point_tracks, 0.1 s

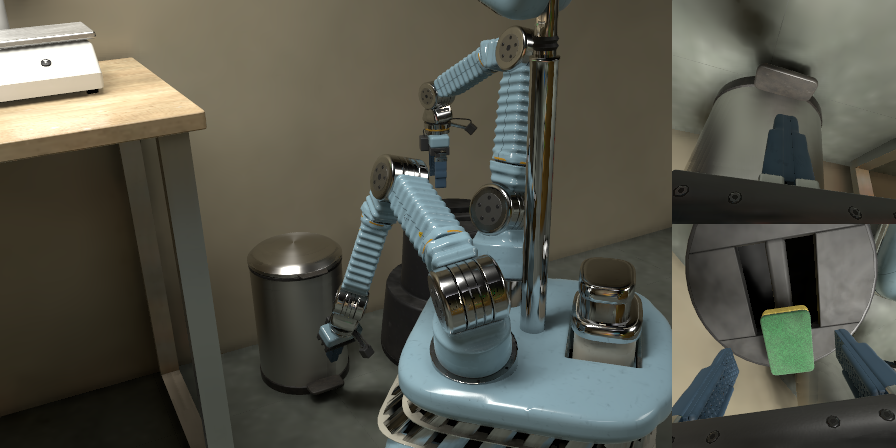R 271 -125 1908, 6 93 37, 2 37 -93, 94. L -9 326 1782, -19 67 72, -85 25 -46, 0. Camera 1131, -6 -92 -38
0: (436.3, 132.3, 1.863)
1: (433.5, 169.5, 1.960)
2: (440.0, 182.9, 1.855)
10: (340.8, 326.8, 1.696)
11: (328.0, 355.3, 1.777)
12: (334.8, 352.6, 1.787)

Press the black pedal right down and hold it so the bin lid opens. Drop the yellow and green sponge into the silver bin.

0: (436.3, 132.2, 1.863)
1: (433.5, 169.5, 1.960)
2: (439.9, 182.9, 1.855)
10: (342.2, 332.6, 1.700)
11: (328.9, 359.6, 1.784)
12: (335.8, 357.0, 1.793)
